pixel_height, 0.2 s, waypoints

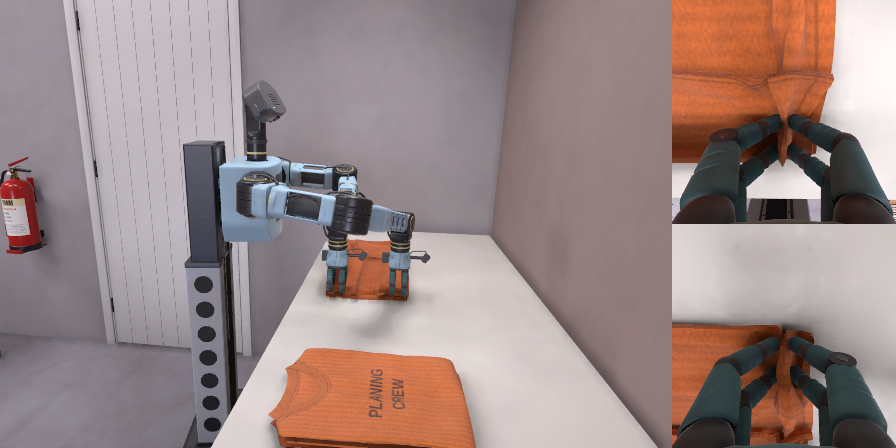R 201 525 1239, 0 100 0, -13 0 -99, 6, tips 18 -11 131, 19 12 132, -19 11 132, -19 -10 132. L 11 529 1263, 0 100 0, -13 0 -99, 2, tips 19 10 128, 19 -8 127, -19 -9 128, -19 9 128. Base. Camera 544, 0 24 97, 100 -1 0

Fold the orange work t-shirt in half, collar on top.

R397291015500500500494t500531481i500458468m500458467r500542466 L336288014500500500498t500478488i500531478m500534476r500466476 B500500500
